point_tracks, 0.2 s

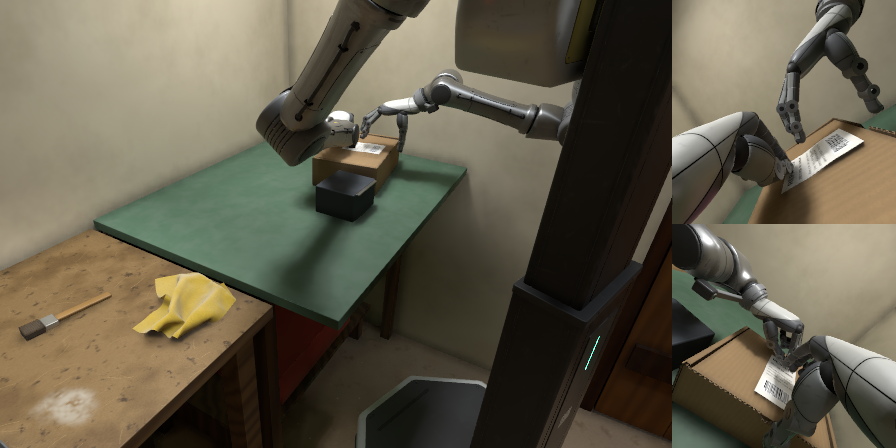R 132 -239 1293, -27 79 55, -90 -42 16, 94, tips 10 -4 134, 25 106 135, 7 106 135, -11 107 132. L 38 -245 1331, 19 39 90, -29 90 -33, 0, tips 19 -51 133, 17 -59 137, 7 -48 70, -11 -46 62. Base. Camera 1350, 3 -87 -50
0: (395.5, 100.8, 1.226)
1: (399.3, 147.7, 1.284)
2: (363.1, 132.3, 1.302)
3: (0.010, -0.004, 0.134)
4: (0.025, 0.106, 0.135)
5: (0.007, 0.106, 0.135)
6: (-0.011, 0.107, 0.132)
10: (340.3, 115.8, 1.224)
11: (346.8, 143.2, 1.328)
12: (348.7, 137.5, 1.335)
13: (0.019, -0.051, 0.133)
14: (0.017, -0.059, 0.137)
15: (0.007, -0.048, 0.070)
16: (-0.011, -0.046, 0.062)
base: (0.000, 0.000, 0.000)

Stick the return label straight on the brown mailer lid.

0: (395.2, 101.9, 1.227)
1: (399.3, 148.5, 1.285)
2: (363.2, 133.3, 1.303)
3: (0.009, -0.004, 0.134)
10: (340.7, 117.5, 1.227)
11: (347.0, 144.9, 1.332)
12: (348.9, 139.2, 1.338)
13: (0.022, -0.077, 0.119)
14: (0.024, -0.023, 0.119)
16: (-0.010, -0.046, 0.062)
